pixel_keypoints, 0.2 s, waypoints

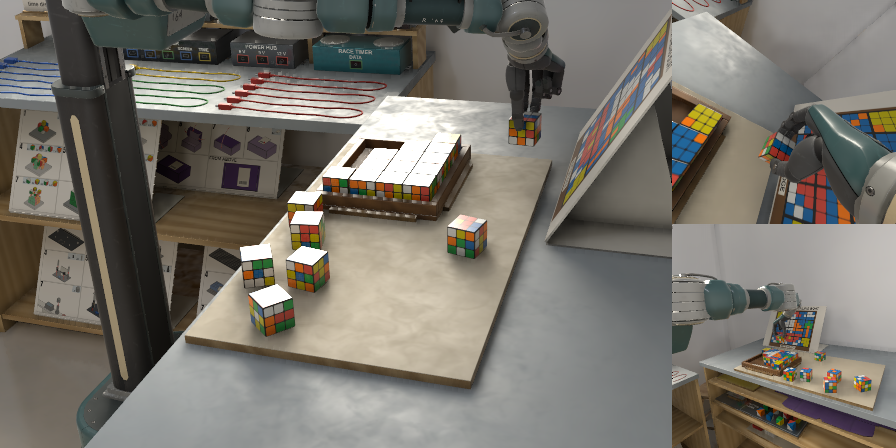R 296 -170 1486, 5 89 45, 43 -43 80, 38, tips 15 20 124, 24 73 126, 6 73 125, -10 40 60, -21 40 54. Base. Camera 657, -6 -89 -46

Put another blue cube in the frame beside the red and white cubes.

R672219500664336506676324496t501512498i499494499m499496498r500501498l500500499 B500500500
